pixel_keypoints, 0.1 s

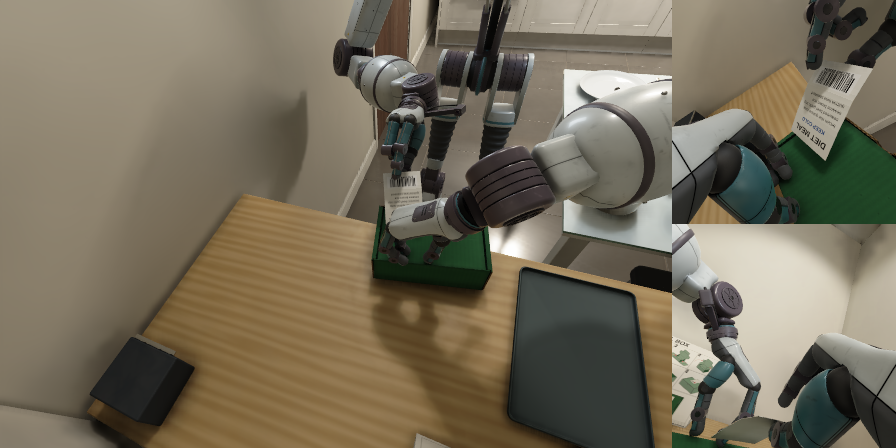R 128 -106 668, -19 98 -5, -45 -14 -88, 11, tips 21 34 153, 24 77 155, 9 54 93. L 157 57 637, 18 61 77, 94 13 -32, 25, tips 22 -35 154, 29 -80 155, 5 -81 154. Base. Camera 1500, -13 -60 -79

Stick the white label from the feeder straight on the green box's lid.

R572338501563424496560419504t500503500i500500500m500500500 L582470530594531524568526527t500500500i500497501m500500500 B500500500
